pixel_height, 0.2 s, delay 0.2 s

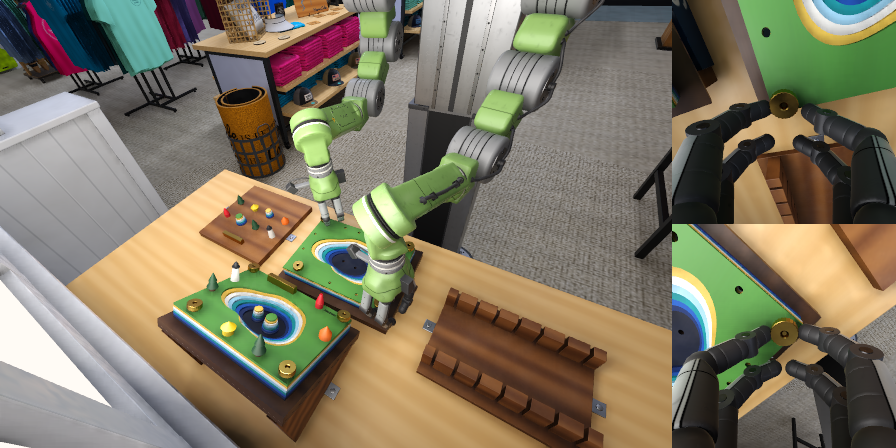R -66 557 580, 7 100 2, -23 0 97, 22, tips 18 -18 145, 18 21 147, -18 9 143, -18 -10 143. L 53 559 301, 5 100 -5, 71 0 70, 26, tips 16 23 147, 18 -19 146, -18 -17 146, -18 17 146. Base. Camera 622, -7 71 70, 100 10 0

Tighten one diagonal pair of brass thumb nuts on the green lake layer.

R331215065500500500478t500520492i500468485m500481491r500520491 L387307063501500501474t502474489i500531485m500529486r500472487 B500500500
